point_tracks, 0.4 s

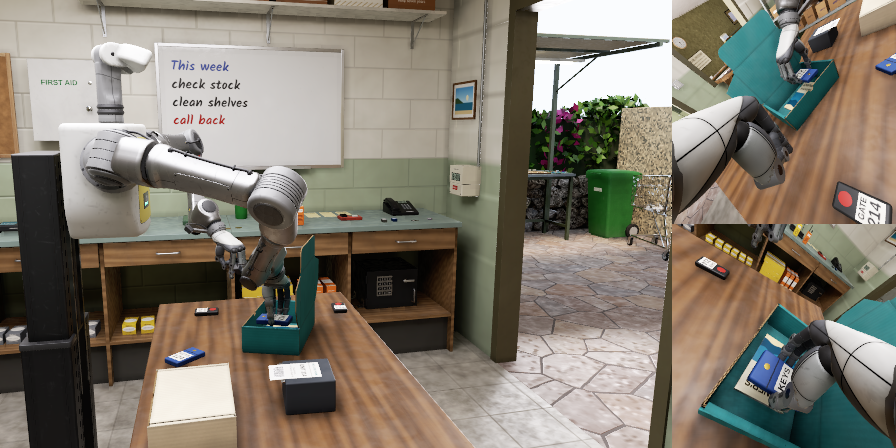R -179 265 1588, -1 99 16, 14 -16 98, 49, tips 12 12 134, 25 78 135, 7 78 135, -11 77 131. L -342 167 1817, 7 99 13, -85 -1 53, 0, tips 22 -48 87, 19 -51 134, 6 -47 80, -11 -43 72. Base. Camera 619, 0 -98 -17
0: (272.3, 274.6, 1.568)
1: (269.6, 319.1, 1.554)
2: (275.6, 311.3, 1.622)
3: (0.012, 0.012, 0.134)
4: (0.025, 0.078, 0.135)
5: (0.007, 0.078, 0.135)
6: (-0.011, 0.077, 0.131)
10: (227.3, 237.8, 1.801)
11: (228.5, 273.7, 1.822)
12: (233.0, 274.0, 1.812)
13: (0.022, -0.048, 0.087)
14: (0.019, -0.051, 0.134)
15: (0.006, -0.047, 0.080)
16: (-0.011, -0.043, 0.072)
base: (0.000, 0.000, 0.000)

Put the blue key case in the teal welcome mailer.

0: (272.5, 291.3, 1.576)
1: (270.6, 334.9, 1.569)
2: (275.3, 328.2, 1.623)
3: (0.015, 0.047, 0.127)
4: (0.024, 0.059, 0.130)
5: (0.006, 0.067, 0.132)
6: (-0.011, 0.071, 0.130)
10: (227.3, 237.8, 1.801)
11: (228.5, 273.6, 1.822)
12: (233.1, 274.0, 1.811)
13: (0.023, -0.047, 0.087)
14: (0.018, -0.053, 0.135)
